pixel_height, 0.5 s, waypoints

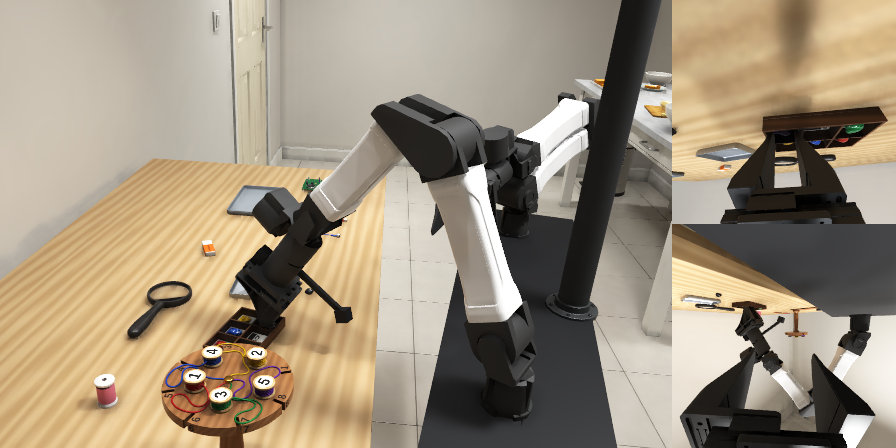R 241 478 1046, -65 27 -71, 71 -10 -70, 75. L -97 591 895, -52 83 21, -36 0 -93, 27. Camera 609, 1 41 91, 100 -3 0

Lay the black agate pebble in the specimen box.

R450233131 L271303050500497500500
